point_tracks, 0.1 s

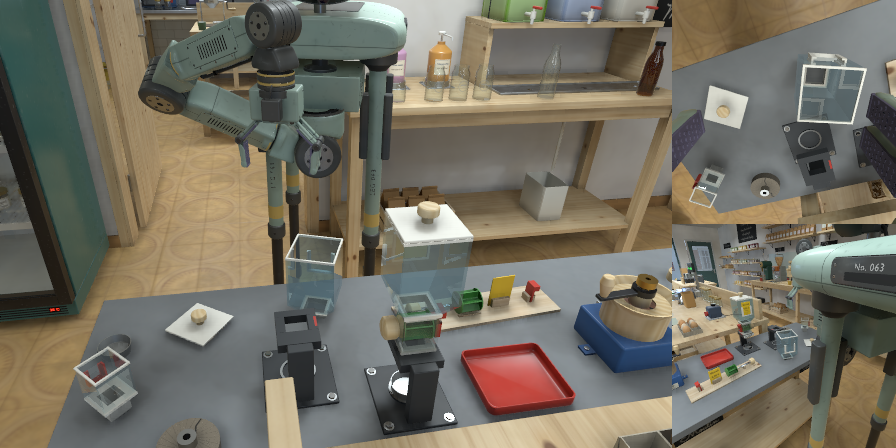R -103 -105 888, -1 87 48, 99 8 -11, 117. Base. Camera 637, 1 -87 -49
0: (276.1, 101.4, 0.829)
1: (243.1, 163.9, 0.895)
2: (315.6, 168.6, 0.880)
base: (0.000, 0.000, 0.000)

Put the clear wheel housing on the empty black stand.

0: (256.6, 119.4, 0.807)
1: (233.5, 182.1, 0.874)
2: (288.8, 187.4, 0.857)
